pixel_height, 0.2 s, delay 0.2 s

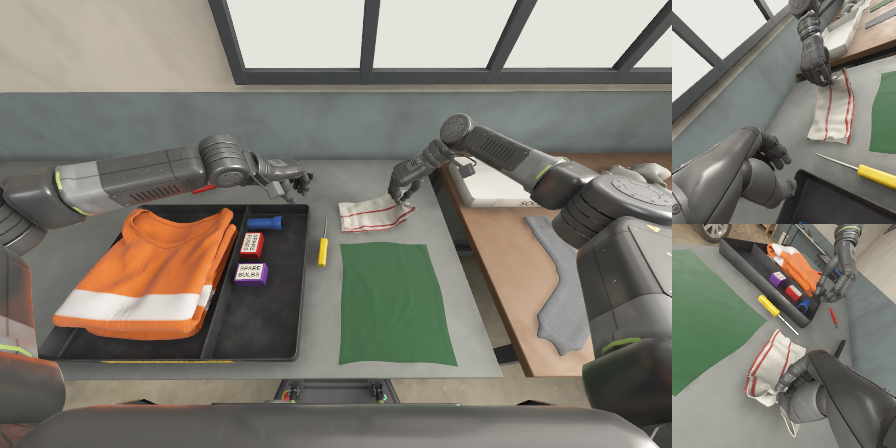R 197 492 461, 4 100 0, -99 4 -10, 0, tips 14 46 122, 21 56 125, 2 54 125, -13 49 121, -28 51 109. L -102 429 416, 9 99 11, -63 14 -76, 20, tips 15 -30 124, 21 -65 125, 4 -65 125, -13 -65 122, -27 -67 109. Base. Head 0 50. Camera 561, 0 80 60, 100 0 0

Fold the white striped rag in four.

R398196083500500496500t507535477i499475488m503487493r500500500l501499500 L296195132500500500501t500500500i500500500m500500500r500500500l500500500 B500500500
